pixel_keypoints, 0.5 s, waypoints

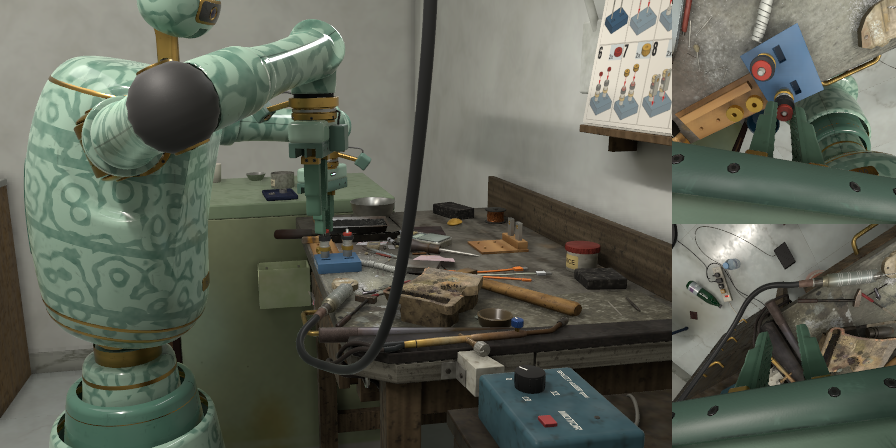R -27 -28 951, 3 98 22, 21 -22 95, 28. L -24 5 1321, 2 98 21, -53 19 -83, 16. Base. Camera 376, -2 -98 -22

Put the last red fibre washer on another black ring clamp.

R478344500 L486420502483511504491507499 B500500500
